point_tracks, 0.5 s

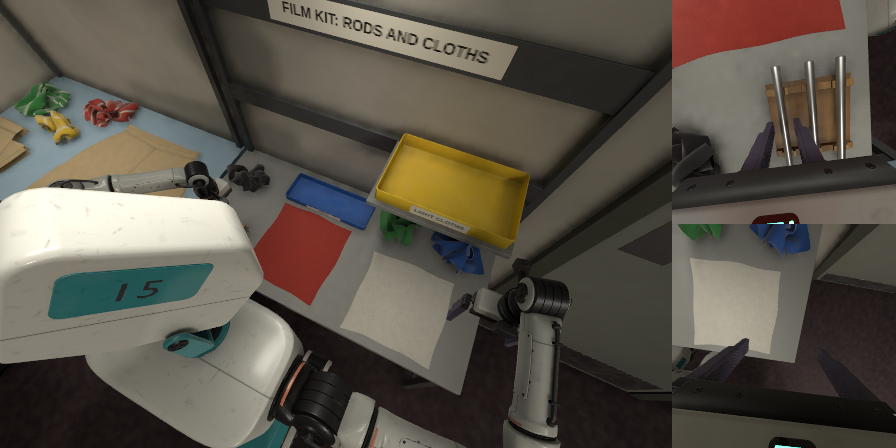R 345 248 730, 1 49 87, 90 37 -22, 128. L -397 -16 1098, 1 49 87, -51 75 -42, 36. Base. Camera 973, -1 -49 -87
0: (501.9, 314.9, 0.625)
1: (448.2, 313.0, 0.746)
2: (510.2, 340.3, 0.714)
10: (213.3, 200.3, 0.994)
11: (219.9, 224.5, 1.087)
12: (230.2, 213.0, 1.110)
base: (0.000, 0.000, 0.000)

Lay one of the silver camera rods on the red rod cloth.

0: (501.9, 314.9, 0.625)
1: (448.2, 313.1, 0.746)
2: (510.2, 340.4, 0.713)
10: (213.2, 200.3, 0.993)
11: (223.2, 220.7, 1.094)
12: (226.8, 216.6, 1.102)
